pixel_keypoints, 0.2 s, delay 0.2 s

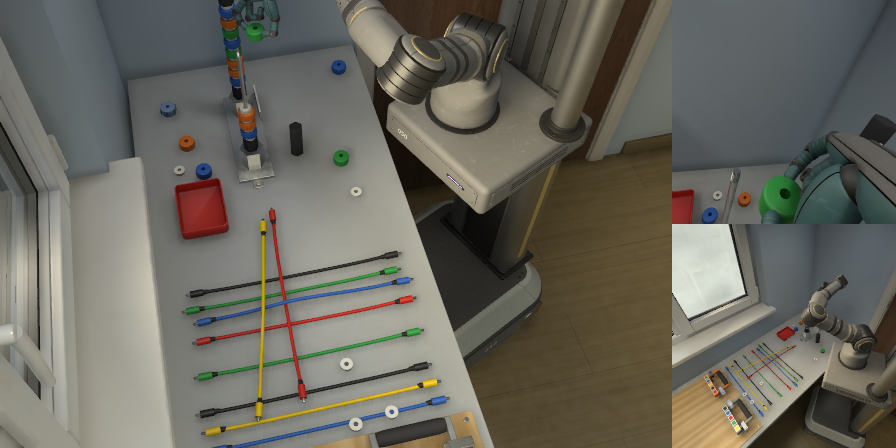R -156 -363 1457, -20 83 53, -88 -38 27, 19, tips 14 17 91, 15 60 92, 5 38 53. Base. Camera 1344, 0 -57 -82

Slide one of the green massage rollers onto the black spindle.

R410143482405236484394229481t500504499i501494498m500500500 B500500500
